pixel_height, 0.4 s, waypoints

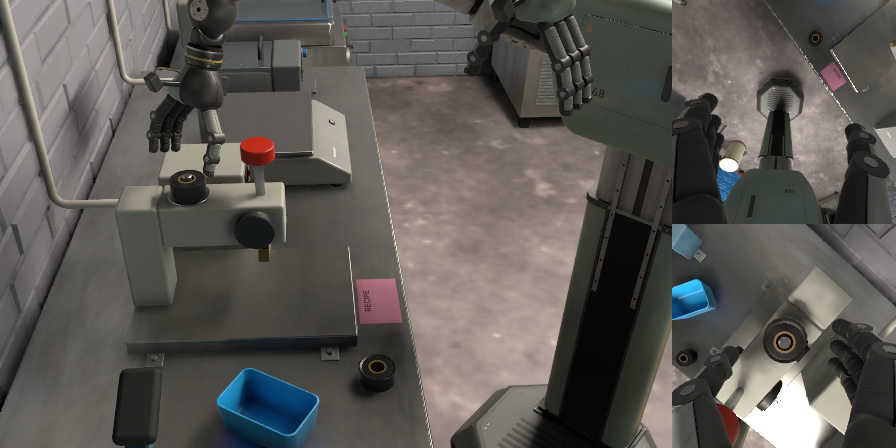R -248 614 1086, -23 94 -26, -73 0 68, 97, tips 0 -58 145, 23 56 147, 0 56 147, -23 56 147. L 236 402 897, 0 100 0, -74 0 68, 126, tips 0 76 145, 23 -74 147, 0 -74 147, -23 -74 147. Camera 902, 0 57 82, 100 1 0

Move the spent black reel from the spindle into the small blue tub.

R186171256500500500473t500511500i500483500m500483500r500483500 L522079500500500500500
